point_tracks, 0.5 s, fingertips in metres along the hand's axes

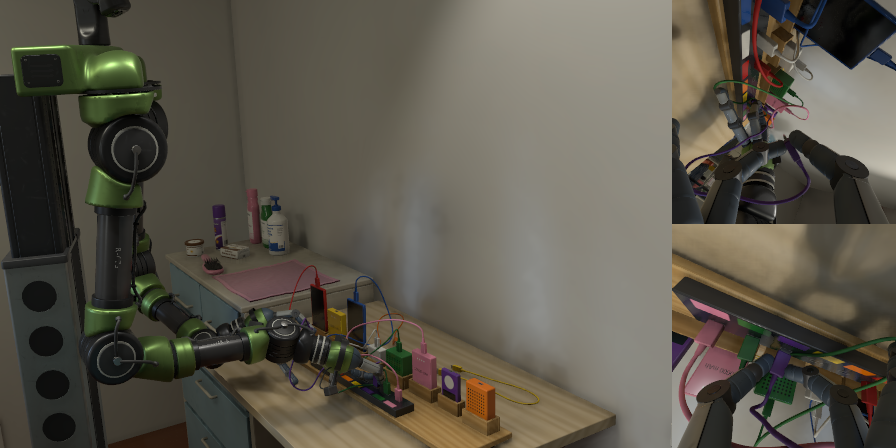R 80 343 1584, 64 54 55, -75 25 62, 56, tips 0 -19 147, 12 103 129, -12 6 142. L -62 256 1648, 97 16 -19, 20 -95 25, 50, tips 0 14 145, 12 -103 128, -12 -3 143. Base. Camera 748, -5 -97 -23
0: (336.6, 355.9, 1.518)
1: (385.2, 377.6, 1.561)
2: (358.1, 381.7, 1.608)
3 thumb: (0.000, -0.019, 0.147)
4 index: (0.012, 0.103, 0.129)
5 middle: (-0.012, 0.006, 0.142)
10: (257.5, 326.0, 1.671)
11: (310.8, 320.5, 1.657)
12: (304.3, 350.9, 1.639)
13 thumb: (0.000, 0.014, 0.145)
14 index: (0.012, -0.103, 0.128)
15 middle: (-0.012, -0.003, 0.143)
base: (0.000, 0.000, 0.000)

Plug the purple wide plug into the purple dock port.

0: (337.3, 357.1, 1.517)
1: (382.8, 379.6, 1.565)
2: (361.9, 382.7, 1.602)
3 thumb: (0.000, 0.010, 0.133)
4 index: (0.012, 0.103, 0.128)
5 middle: (-0.012, -0.015, 0.129)
10: (257.7, 326.0, 1.670)
11: (310.3, 323.7, 1.655)
12: (305.1, 347.8, 1.641)
13 thumb: (0.000, 0.010, 0.145)
15 middle: (-0.012, 0.003, 0.140)
